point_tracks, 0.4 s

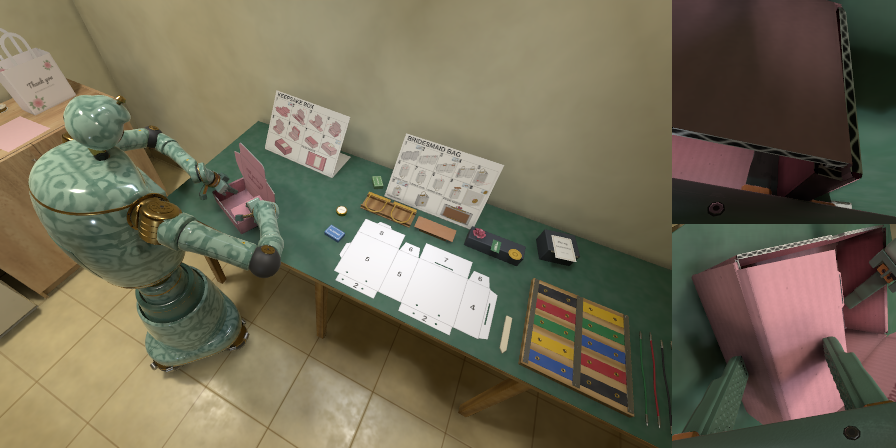R -348 -45 1347, -46 -1 89, -42 -88 -22, 63. L -473 -155 1494, 41 25 88, -63 -62 47, 9. Base. Camera 1109, 3 -62 -78
0: (259.1, 211.5, 1.240)
1: (256.4, 221.1, 1.356)
2: (247.0, 203.4, 1.337)
10: (214.0, 180.0, 1.388)
11: (231.6, 187.8, 1.500)
12: (234.6, 191.3, 1.487)
base: (0.000, 0.000, 0.000)

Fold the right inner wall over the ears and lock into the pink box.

0: (251.8, 205.3, 1.244)
1: (257.0, 219.6, 1.358)
2: (247.5, 204.0, 1.360)
10: (214.4, 180.9, 1.393)
11: (232.0, 188.7, 1.504)
12: (234.7, 191.9, 1.492)
